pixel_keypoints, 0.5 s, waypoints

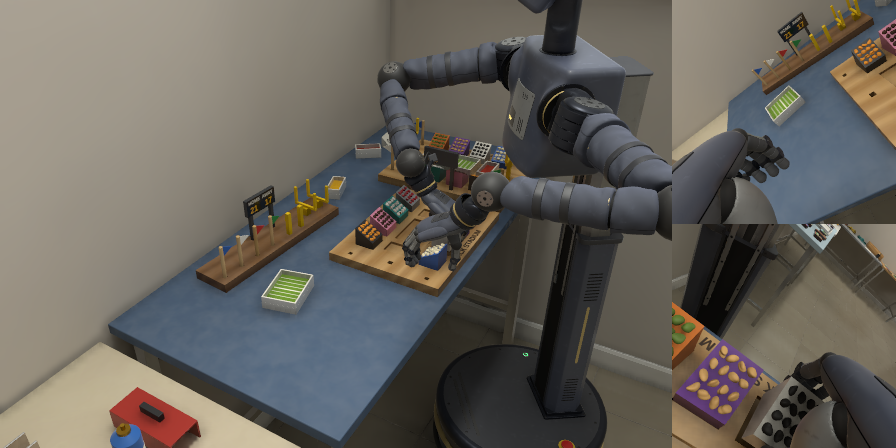R 293 29 1666, 3 85 52, 85 25 -46, 48, tips 16 14 124, 21 78 125, 4 77 125, -13 78 122, -28 74 110. L 206 76 1313, 3 85 53, 89 21 -40, 62, tips 15 -9 124, 21 -85 125, 5 -85 125, -12 -85 122, -28 -88 109. Base. Camera 976, -3 -85 -53

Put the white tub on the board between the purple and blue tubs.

R611461503600516501618524506t499514498i500492499m500495499r500498500l500500500 L600478500t500500500i500500500m500500500r500500500l500500500 B500500500
